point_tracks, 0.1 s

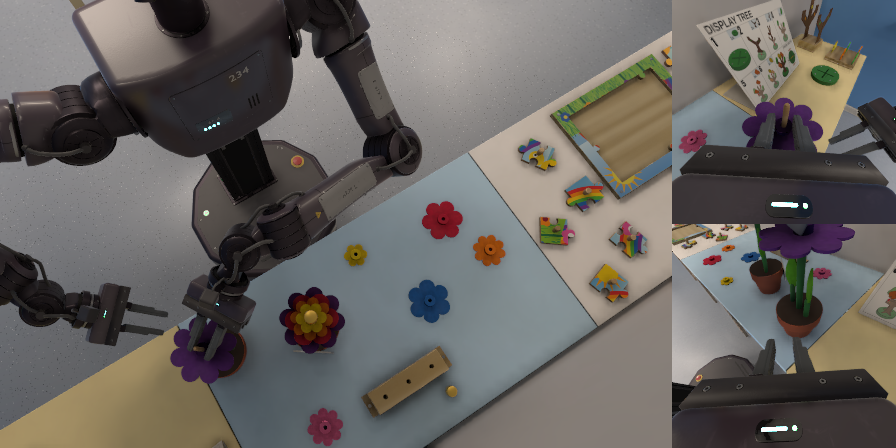R -355 198 988, 81 27 52, -15 95 -27, 24. L -238 220 878, -40 87 28, -89 -44 12, 24. Base. Camera 1127, 0 -27 -96
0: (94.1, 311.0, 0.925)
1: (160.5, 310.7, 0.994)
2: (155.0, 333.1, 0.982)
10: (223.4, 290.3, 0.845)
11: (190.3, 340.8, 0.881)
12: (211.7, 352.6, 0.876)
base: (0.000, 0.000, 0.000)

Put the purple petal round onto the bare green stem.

0: (94.2, 311.1, 0.925)
1: (160.6, 310.8, 0.994)
2: (155.1, 333.2, 0.982)
10: (223.8, 290.5, 0.845)
11: (187.7, 339.2, 0.883)
12: (215.3, 354.5, 0.876)
